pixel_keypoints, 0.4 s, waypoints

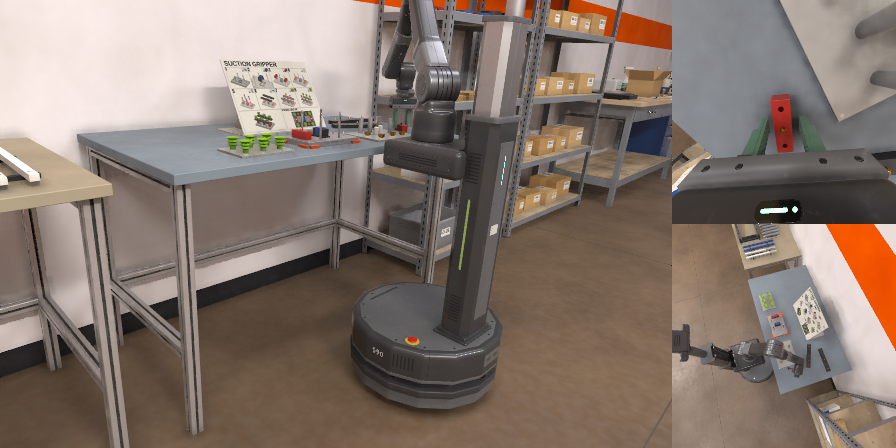R 281 -427 2112, -5 94 33, -95 6 -30, 42. Base. Camera 1153, 5 -94 -33

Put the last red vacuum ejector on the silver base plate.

R566310500566352497561352503 B500500500
